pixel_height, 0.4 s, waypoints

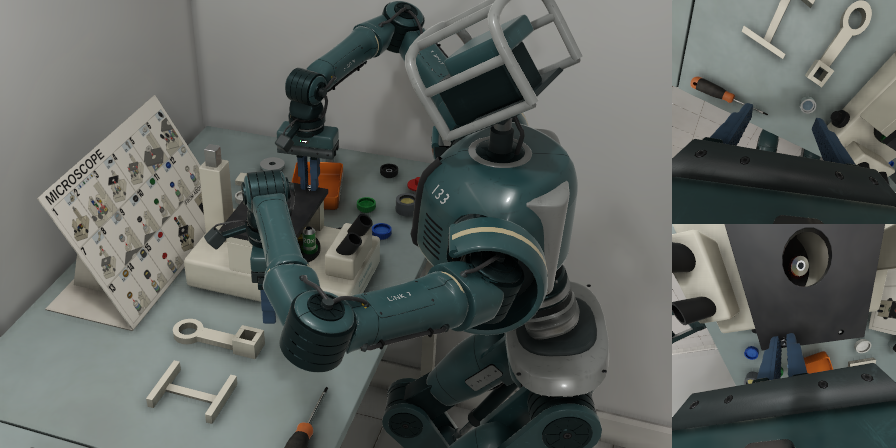R -65 988 1587, 0 100 0, -96 0 27, 10. L -119 982 1221, -1 100 0, 3 0 100, 84. Base. Camera 1161, -1 56 83, 100 1 0

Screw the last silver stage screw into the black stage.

R308182173500501500510 L271297178 B500500500
